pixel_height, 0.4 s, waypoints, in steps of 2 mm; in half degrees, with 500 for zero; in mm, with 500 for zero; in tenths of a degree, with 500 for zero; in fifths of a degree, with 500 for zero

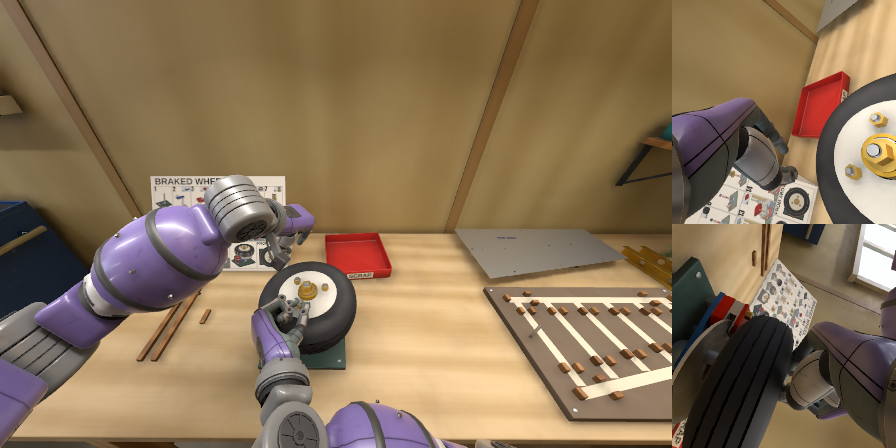R -71 369 265, 39 24 89, -91 -5 41, 1, tips 15 34 124, 16 56 125, 7 45 63, -10 43 56. L -94 325 391, -23 92 33, -65 11 -76, 9, tips 15 -29 124, 15 -64 125, 6 -43 74, -10 -40 66. Base. Head 0 34. Camera 1357, 0 56 83, 100 0 0

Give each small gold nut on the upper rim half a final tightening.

R298304494500513499499t506537481i507466481m500500500r500500500 L293244516t500500500i500500500m500500499r500500500 B500500500
